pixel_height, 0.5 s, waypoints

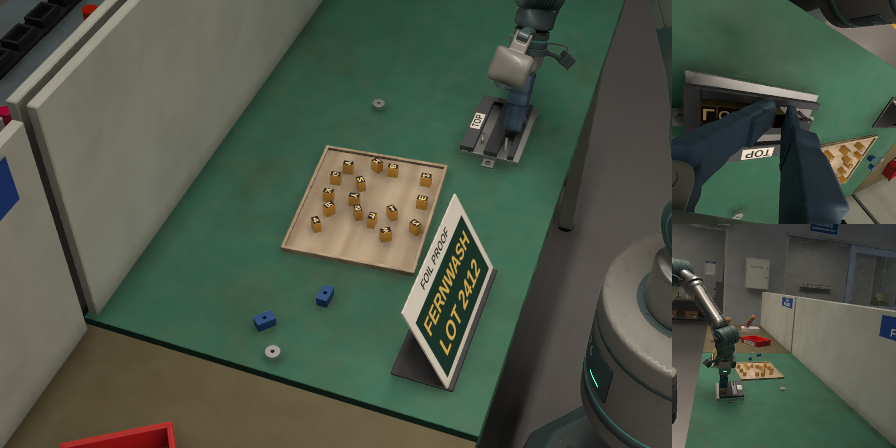R 299 1182 1452, -15 91 -40, -33 -42 -84, 12. Base. Camera 1225, -2 70 71, 100 3 0

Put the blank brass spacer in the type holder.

R512126036500500500495 B500500500
